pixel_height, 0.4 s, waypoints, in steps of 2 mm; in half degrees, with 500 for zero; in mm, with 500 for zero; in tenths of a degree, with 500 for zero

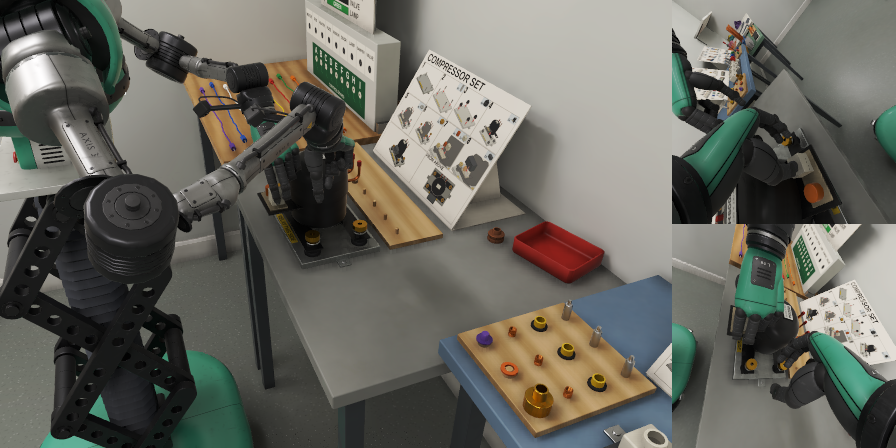R -29 498 882, 0 100 0, 14 0 99, 34, tips 15 22 124, 24 71 125, 6 71 125, -10 40 66, -21 39 59. L -118 550 967, 15 99 6, -36 0 93, 37, tips 15 -20 124, 24 -72 126, 6 -72 125, -10 -40 64, -22 -40 57. Base. Camera 1485, 0 55 84, 100 1 0

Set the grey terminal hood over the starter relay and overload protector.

R321187493500500500499t500500500r500500500l500500500 L277198457500500500497t500498500i500500500m500500500r500500502l501500502 B500500500
